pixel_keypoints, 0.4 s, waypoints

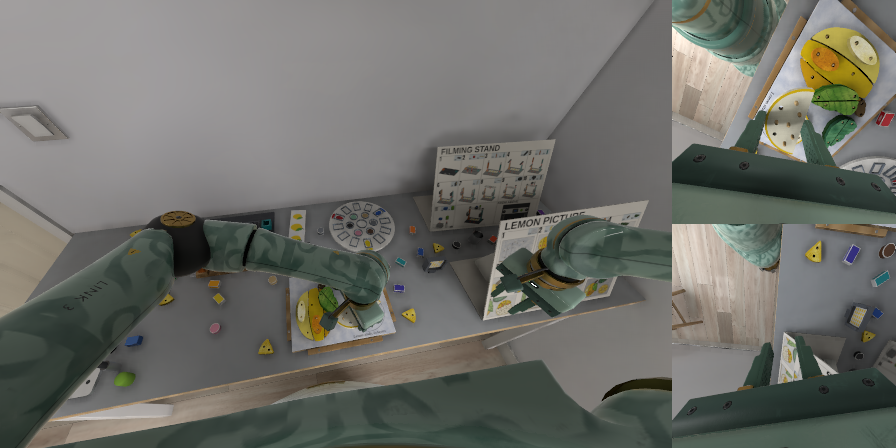R 367 165 483, 0 64 77, -49 -67 56, 32. L 49 223 551, 0 64 77, -47 -68 57, 49. Base. Head -8 50. Camera 668, 0 -64 -77

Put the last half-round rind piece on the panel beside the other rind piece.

R708573500 L523605500513618494525649506 B503456513
